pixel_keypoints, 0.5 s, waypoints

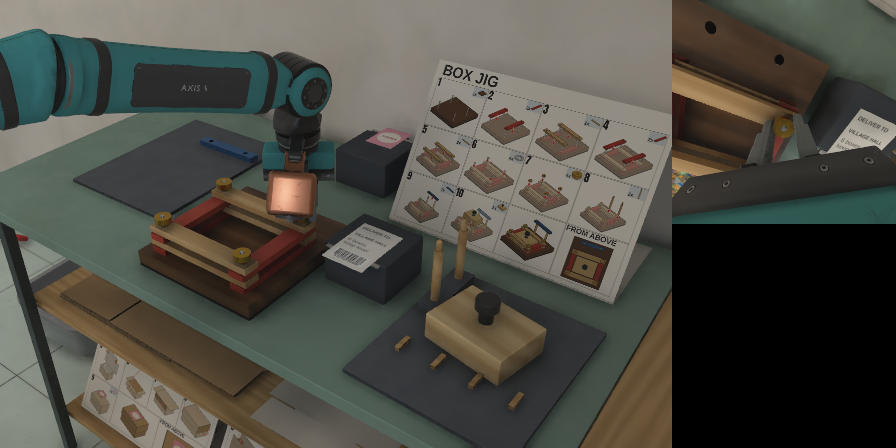R -57 -18 1208, 1 84 54, 100 0 -1, 26. Base. Camera 730, -1 -84 -54

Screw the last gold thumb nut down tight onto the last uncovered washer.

R462385500459482501471483499 B500500500
